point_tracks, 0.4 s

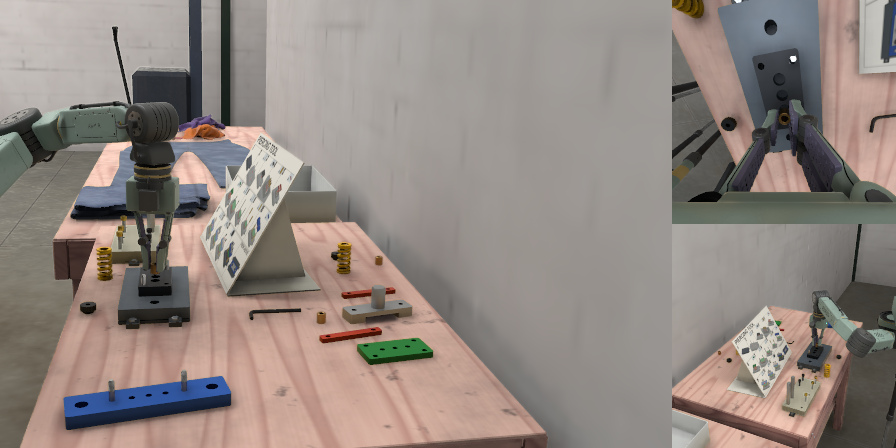R -327 63 1346, -4 97 25, 100 3 4, 13. Base. Camera 497, 4 -97 -25
0: (152.2, 192.9, 1.317)
1: (144.1, 257.9, 1.346)
2: (162.6, 258.5, 1.347)
base: (0.000, 0.000, 0.000)

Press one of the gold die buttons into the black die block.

0: (152.4, 194.7, 1.316)
1: (145.4, 259.7, 1.346)
2: (161.9, 260.2, 1.347)
